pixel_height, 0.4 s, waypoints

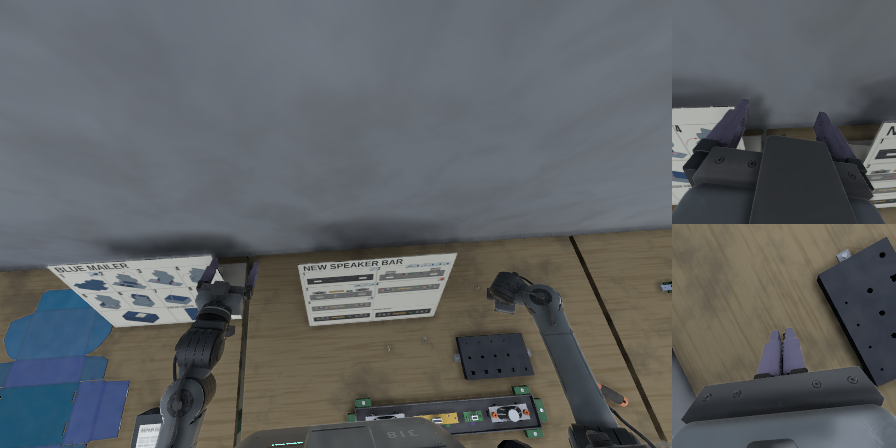R 563 859 63, 46 88 -12, -25 0 -97, 8. L -266 633 135, 0 46 89, 99 14 -8, 94. Base. Head -4 68. Camera 945, 0 93 38, 100 0 0

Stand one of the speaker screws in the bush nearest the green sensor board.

R501328087499437540493 L234265312500500500500 B500500500
